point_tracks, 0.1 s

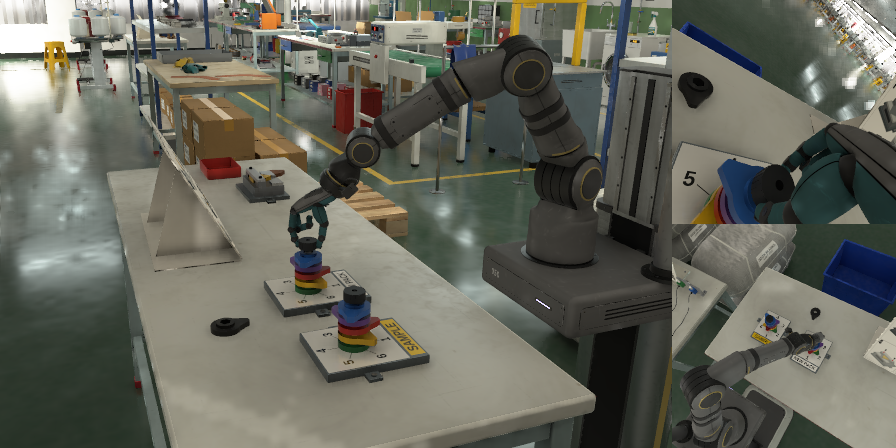R -55 36 1343, 1 95 30, -98 -6 21, 17, tips 12 18 104, 13 58 105, 5 38 53. Base. Camera 585, 0 -95 -32
0: (305.5, 181.2, 1.307)
1: (316.0, 242.0, 1.339)
2: (297.5, 240.8, 1.346)
3: (0.012, 0.018, 0.104)
4: (0.013, 0.058, 0.105)
5: (0.005, 0.038, 0.053)
base: (0.000, 0.000, 0.000)

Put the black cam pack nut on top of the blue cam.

0: (306.3, 181.1, 1.303)
1: (310.8, 242.4, 1.335)
2: (303.1, 239.5, 1.350)
3: (0.015, 0.037, 0.100)
4: (0.015, 0.039, 0.099)
